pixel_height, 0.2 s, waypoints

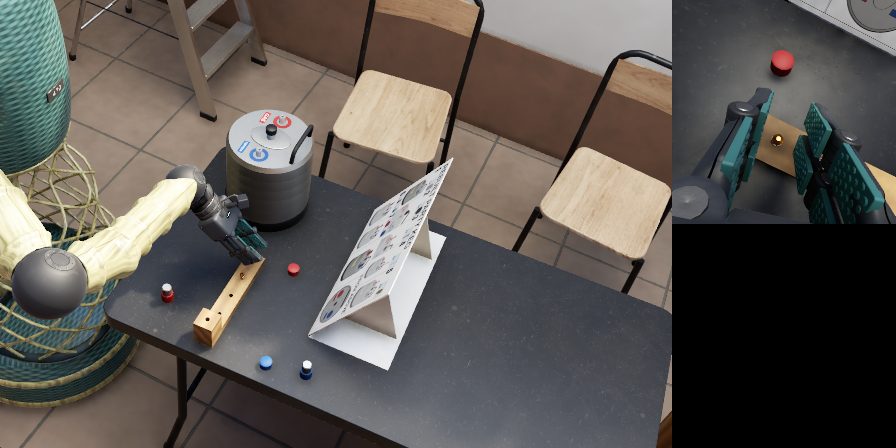R -42 1470 1146, 64 76 -13, -20 0 -98, 30. Camera 1535, 8 76 64, 99 -10 0

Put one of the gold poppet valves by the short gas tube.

R255253055500500500500
